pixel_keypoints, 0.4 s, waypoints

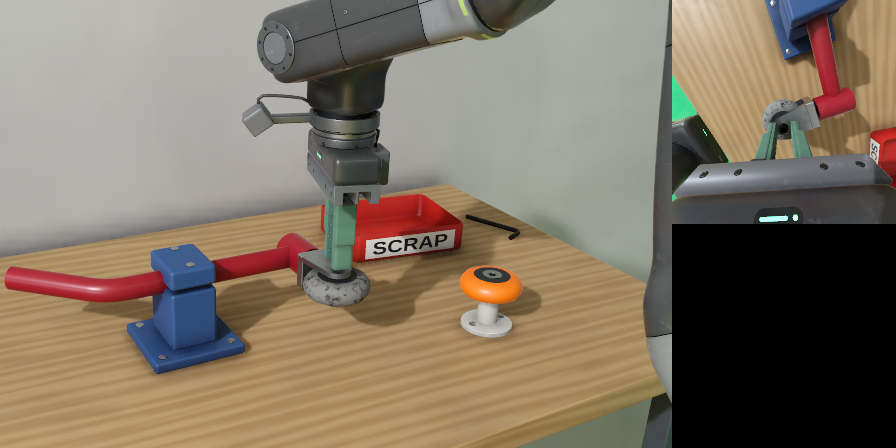R 2 29 887, -4 93 37, -26 -37 89, 19. Base. Camera 476, 4 -93 -37

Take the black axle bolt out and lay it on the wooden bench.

R508376500489549504514532496 B500500500
